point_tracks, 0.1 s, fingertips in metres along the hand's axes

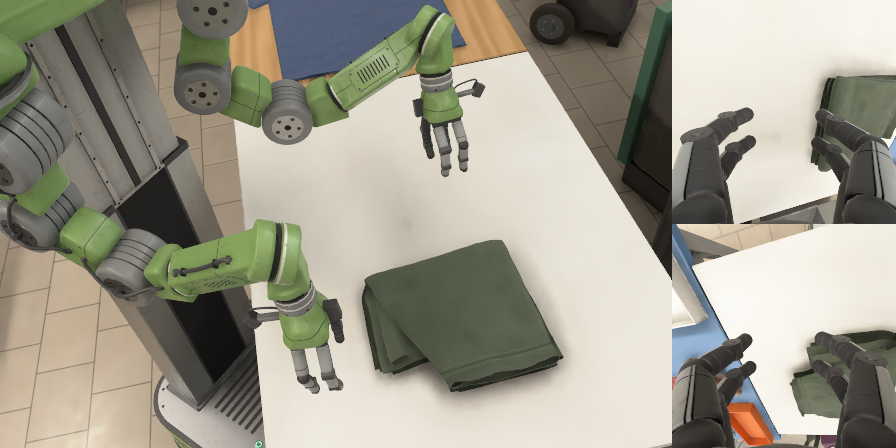R -15 212 1031, 26 70 67, 3 -70 72, 70, tips 18 -43 147, 18 43 147, -18 43 147, -18 -43 147. L 217 -130 1308, 20 84 51, 20 48 -86, 69, tips 19 43 147, 18 -42 147, -18 -42 147, -18 42 147. Base. Camera 1064, -13 -65 -75
0: (302.7, 312.5, 0.951)
1: (324.3, 384.6, 0.999)
2: (326.8, 335.8, 1.063)
3 thumb: (0.018, -0.043, 0.147)
4 index: (0.018, 0.043, 0.147)
5 middle: (-0.018, 0.043, 0.147)
6 ring: (-0.018, -0.043, 0.147)
10: (438.1, 100.6, 1.246)
11: (453.3, 166.3, 1.270)
12: (437.8, 148.6, 1.346)
13 thumb: (0.019, 0.043, 0.147)
14 index: (0.018, -0.042, 0.147)
15 middle: (-0.018, -0.042, 0.147)
16 ring: (-0.018, 0.042, 0.147)
base: (0.000, 0.000, 0.000)

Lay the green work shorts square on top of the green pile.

done
